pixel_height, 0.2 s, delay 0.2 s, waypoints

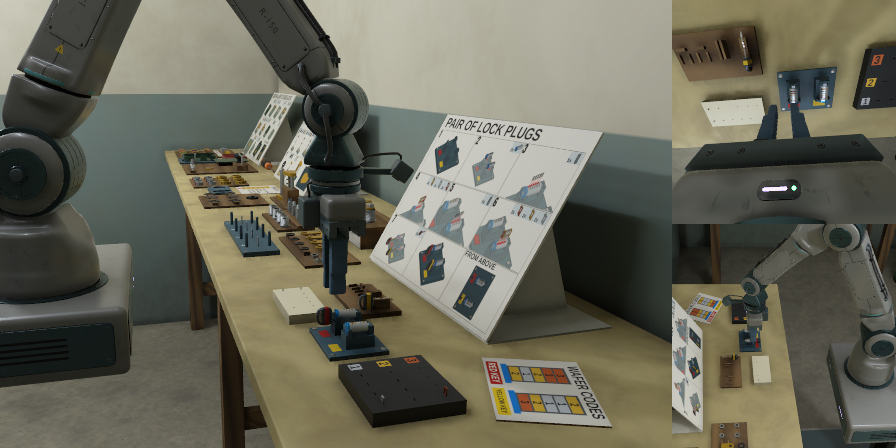R -1 260 833, -1 100 2, 28 2 -96, 18. Camera 331, 0 22 98, 100 0 0

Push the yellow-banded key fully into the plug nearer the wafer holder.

R362274061501500500500
